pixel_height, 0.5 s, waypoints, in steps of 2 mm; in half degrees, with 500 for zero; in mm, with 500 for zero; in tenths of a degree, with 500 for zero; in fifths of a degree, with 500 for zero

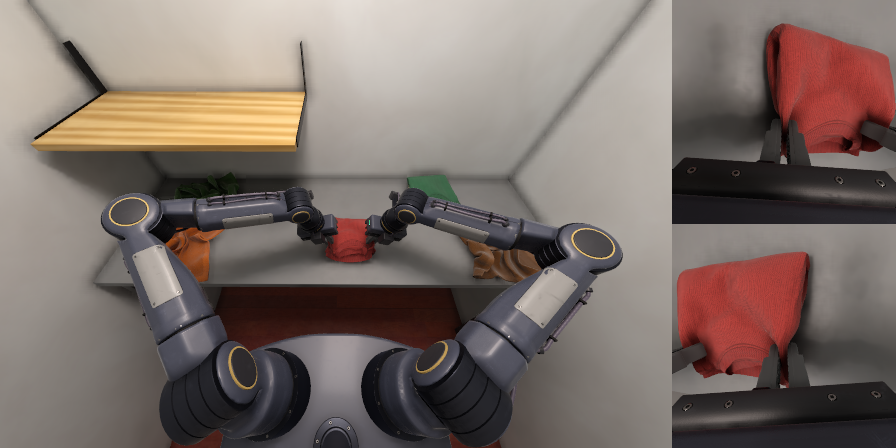R 115 612 406, -31 94 17, 95 31 0, 8. L -24 612 408, 31 94 17, 95 -31 0, 6. Base. Head 0 52. Camera 1468, 0 79 61, 100 0 0

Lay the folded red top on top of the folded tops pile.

R383203485522507499501 L337202485523493500498 B500500500 E501499
